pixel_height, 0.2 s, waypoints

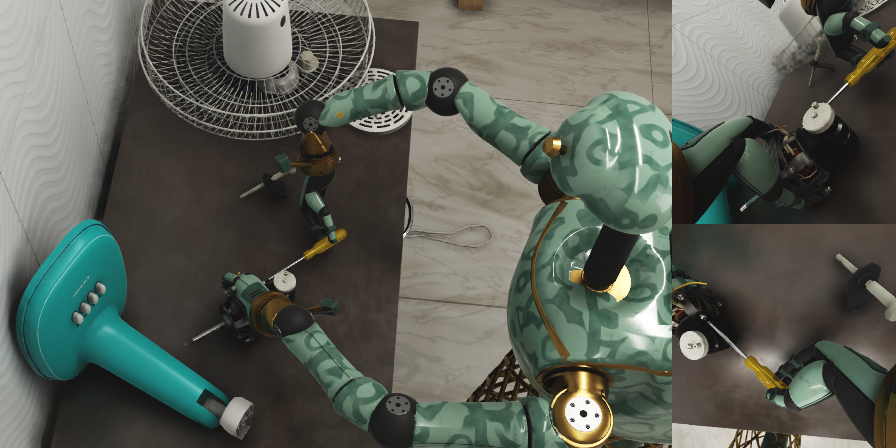R 35 1568 885, 40 36 -84, -31 92 24, 10, tips 14 26 104, 18 49 106, 4 49 105. L -88 1567 762, -12 99 12, 61 17 -78, 71, tips 3 1 103, 19 -84 106, 4 -81 105. Camera 1615, 3 86 50, 100 -3 0

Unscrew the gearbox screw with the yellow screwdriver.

R328238048500500500490t502517494i499486495m500496498 L249306044501500500485t512452490i498531502m500517499
